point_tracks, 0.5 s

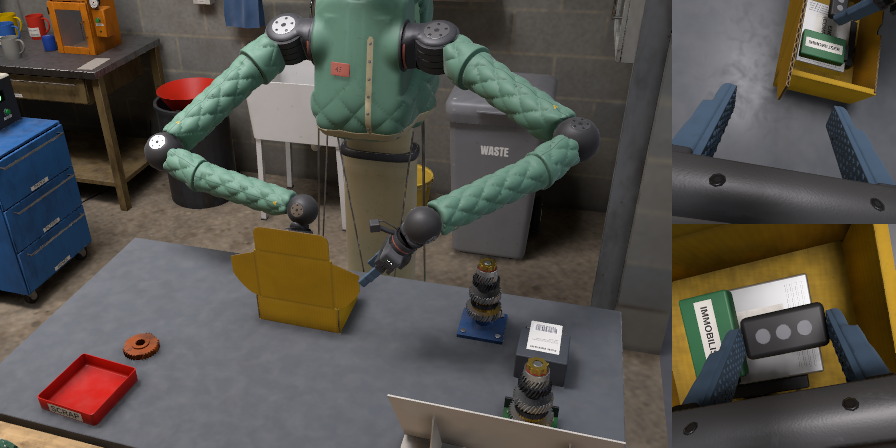R -115 167 1956, -11 99 8, -95 -13 29, 65. L 82 119 1736, -57 56 60, 31 -53 79, 73. Base. Camera 2032, -4 -86 -51
0: (298.6, 240.0, 1.946)
1: (308.4, 284.4, 1.943)
2: (280.4, 279.9, 1.968)
10: (398.1, 244.7, 1.664)
11: (373.0, 260.0, 1.773)
12: (362.8, 281.7, 1.699)
base: (0.000, 0.000, 0.000)

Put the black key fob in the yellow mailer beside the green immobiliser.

0: (299.6, 251.0, 1.966)
1: (307.7, 294.6, 1.965)
2: (283.1, 290.6, 1.987)
10: (398.1, 244.5, 1.664)
11: (373.0, 259.8, 1.772)
12: (362.8, 281.5, 1.699)
